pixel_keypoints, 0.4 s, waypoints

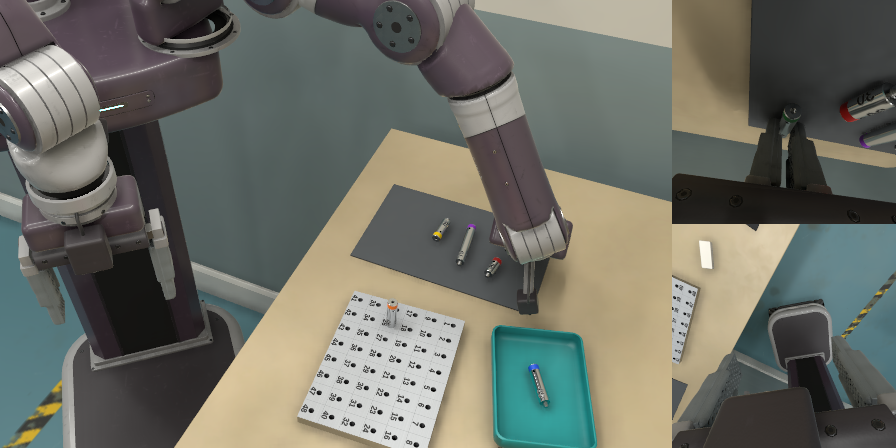R -217 67 672, 1 72 70, -96 21 -20, 94. L 275 16 986, 25 5 97, -94 -22 26, 12. Camera 722, -1 -72 -70

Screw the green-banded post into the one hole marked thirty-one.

R245466500336582500217622500 L694501491685504490700508493
